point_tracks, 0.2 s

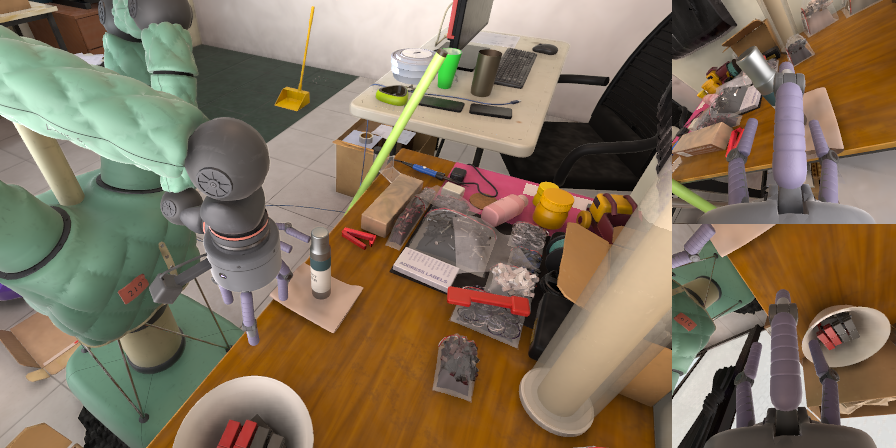R -110 116 534, -4 73 69, 91 30 -27, 74. L -75 55 690, 90 37 -23, -43 59 -68, 80. Camera 582, 0 -76 -65
0: (243.3, 248.5, 0.452)
1: (225.3, 296.0, 0.547)
2: (284.4, 321.2, 0.521)
10: (235.7, 228.7, 0.718)
11: (277.8, 273.7, 0.656)
12: (306.2, 236.7, 0.725)

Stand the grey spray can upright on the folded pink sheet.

0: (243.5, 248.4, 0.452)
1: (225.5, 296.1, 0.547)
2: (284.6, 321.2, 0.521)
10: (216.4, 215.1, 0.720)
11: (256.7, 258.4, 0.658)
12: (287.0, 222.9, 0.726)
